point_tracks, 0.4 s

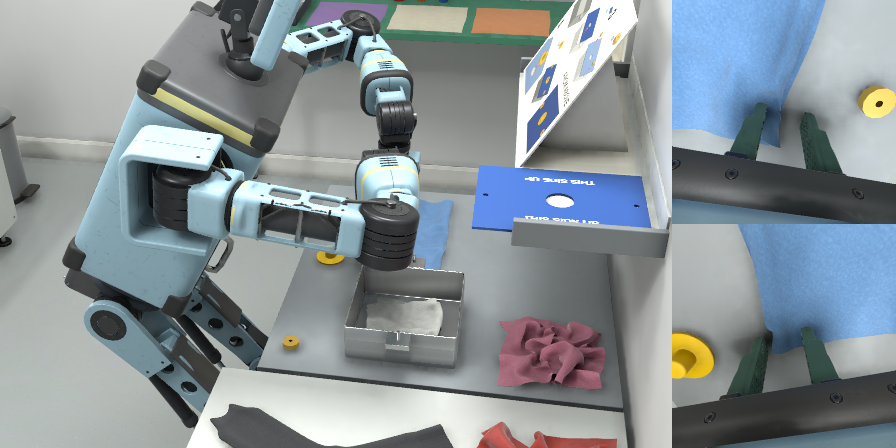R 91 68 1804, 3 85 53, 98 8 -18, 36. L 127 -48 1984, 2 85 53, -98 -8 16, 36. Base. Camera 1041, -2 -84 -53
0: (380.0, 206.0, 1.740)
1: (366.4, 255.5, 1.809)
2: (393.6, 257.9, 1.799)
10: (393.1, 153.8, 1.920)
11: (379.7, 200.6, 1.988)
12: (404.8, 202.5, 1.979)
base: (0.000, 0.000, 0.000)

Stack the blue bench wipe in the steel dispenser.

0: (380.7, 201.2, 1.735)
1: (367.0, 250.7, 1.804)
2: (394.1, 253.7, 1.793)
10: (392.7, 149.8, 1.914)
11: (379.2, 197.1, 1.982)
12: (404.4, 198.5, 1.975)
